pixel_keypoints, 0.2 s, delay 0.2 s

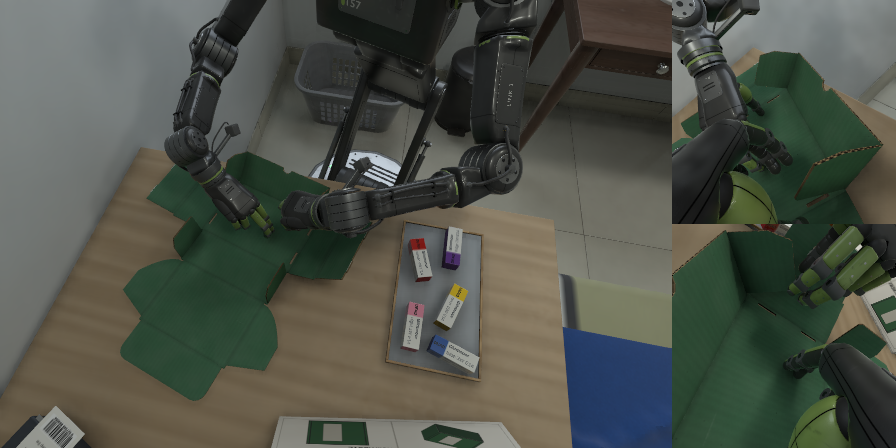R -205 -14 885, -1 49 87, 80 52 -29, 96, tips 15 -12 122, 24 106 124, 6 106 125, -10 40 66, -21 39 60. L -60 -11 816, 4 35 94, 89 42 -19, 50, tips 15 -14 124, 24 -80 125, 6 -79 125, -10 -41 65, -21 -39 59. Base. Camera 798, 2 -46 -89

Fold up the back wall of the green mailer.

R405452518398474515432509521t499505501i500500500m500491502r500500499l501500500 L469426452486492444454469447t500501500i500500500m500500500r500500499l500500500 B500500500
